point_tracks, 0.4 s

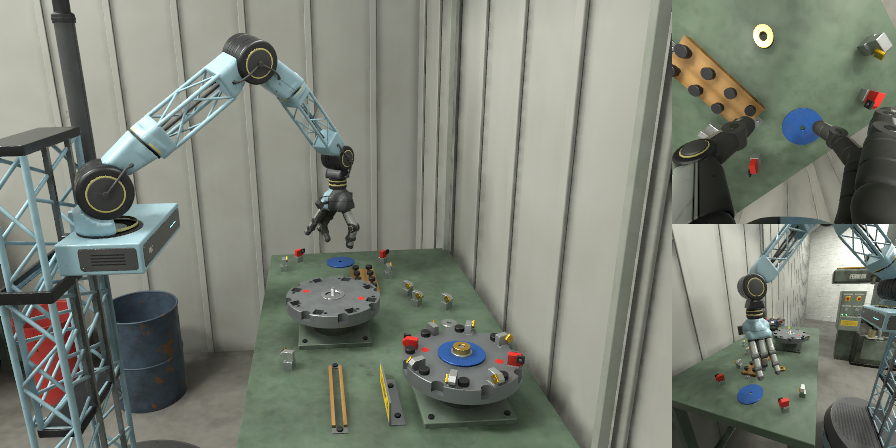R 8 50 1892, 1 96 28, -71 -19 67, 79, tips 0 -52 176, 30 119 162, 0 50 178, -30 119 162. Base. Camera 1595, -3 -95 -31
0: (337.0, 203.3, 1.859)
1: (347.9, 240.9, 1.859)
2: (326.9, 234.9, 1.926)
3: (0.000, -0.052, 0.176)
4: (0.030, 0.119, 0.162)
5: (0.000, 0.050, 0.178)
6: (-0.030, 0.119, 0.162)
base: (0.000, 0.000, 0.000)

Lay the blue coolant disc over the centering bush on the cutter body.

0: (337.4, 207.7, 1.936)
1: (348.6, 243.6, 1.938)
2: (328.0, 237.7, 2.004)
4: (0.030, 0.121, 0.160)
5: (0.000, 0.051, 0.178)
6: (-0.030, 0.121, 0.160)
